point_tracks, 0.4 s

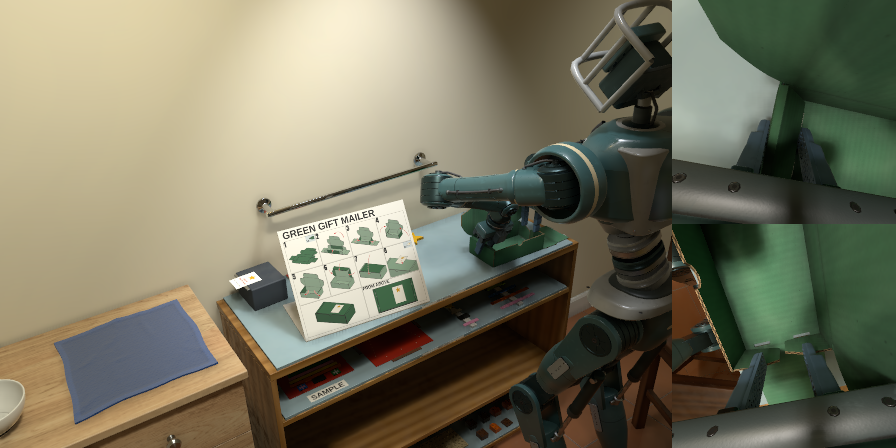R 632 3 1931, 5 89 46, -45 -39 80, 42. L 467 76 1877, -12 65 75, 89 -27 37, 33. Base. Camera 1765, -7 -89 -46
0: (533.1, 190.3, 1.875)
1: (536.2, 227.7, 1.906)
2: (522.6, 220.2, 1.956)
10: (495.0, 222.4, 1.787)
11: (489.5, 244.6, 1.887)
12: (476.1, 249.4, 1.867)
base: (0.000, 0.000, 0.000)

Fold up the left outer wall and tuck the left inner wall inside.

0: (532.8, 194.1, 1.883)
1: (536.7, 231.6, 1.910)
2: (522.6, 224.2, 1.962)
10: (499.9, 235.0, 1.783)
11: (485.9, 245.1, 1.899)
12: (475.1, 249.0, 1.884)
